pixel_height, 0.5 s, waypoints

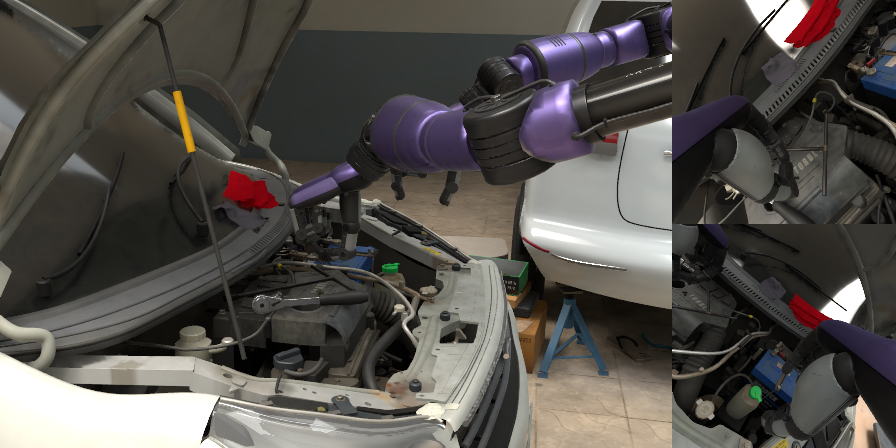R 221 517 2105, -8 100 1, -99 -8 14, 55, tips 26 26 218, 26 138 219, 11 77 130, -17 70 115, -37 68 104. L -18 587 1782, -3 100 -1, 90 2 -44, 0, tips 30 -67 195, 32 -93 199, 11 -79 110, -18 -75 98, -39 -73 89. Camera 726, 0 27 96, 100 -1 0

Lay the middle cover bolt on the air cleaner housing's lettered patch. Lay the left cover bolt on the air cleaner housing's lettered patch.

R432188212500501499500t501500500m500500500r500500500l501500500 L321278093505500504500t500494498i501506497m500500500r500500499l501500500
